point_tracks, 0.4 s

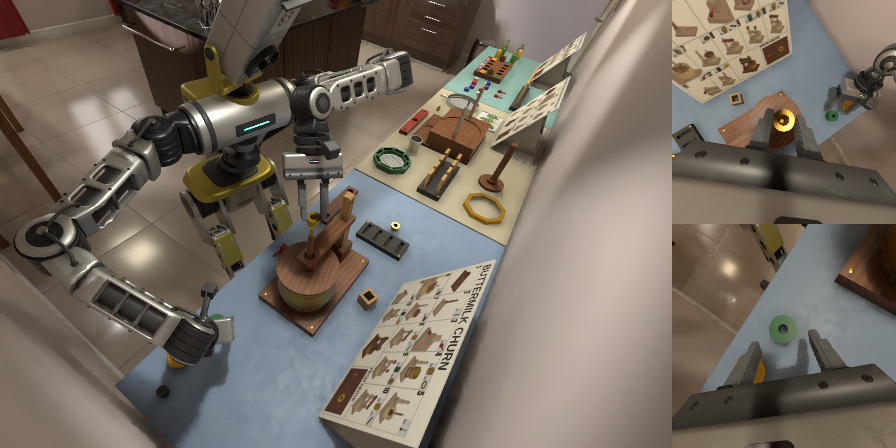R -283 238 740, -19 20 96, 98 -7 21, 66. L -45 -22 653, 0 95 31, -97 7 -22, 29. Base. Camera 1581, 12 -66 -74
0: (200.8, 333.1, 0.625)
1: (191.5, 329.2, 0.731)
2: (231.2, 324.0, 0.749)
10: (311.2, 151.9, 0.616)
11: (300.7, 213.1, 0.648)
12: (324.5, 211.5, 0.658)
base: (0.000, 0.000, 0.000)

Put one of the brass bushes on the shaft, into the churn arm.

10: (310.7, 155.0, 0.622)
11: (302.7, 215.2, 0.655)
12: (321.5, 214.0, 0.663)
